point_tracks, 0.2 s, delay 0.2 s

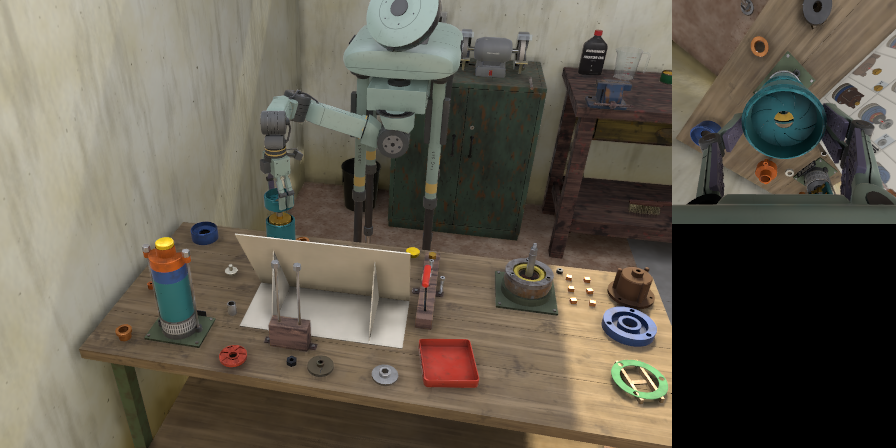R -176 -81 1815, 1 85 53, 51 45 -73, 91. Base. Camera 1142, 0 -85 -53
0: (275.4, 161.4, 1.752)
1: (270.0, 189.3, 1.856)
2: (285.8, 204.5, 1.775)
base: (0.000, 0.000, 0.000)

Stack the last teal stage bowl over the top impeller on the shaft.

0: (275.8, 167.8, 1.764)
1: (271.1, 195.3, 1.867)
2: (285.3, 210.3, 1.788)
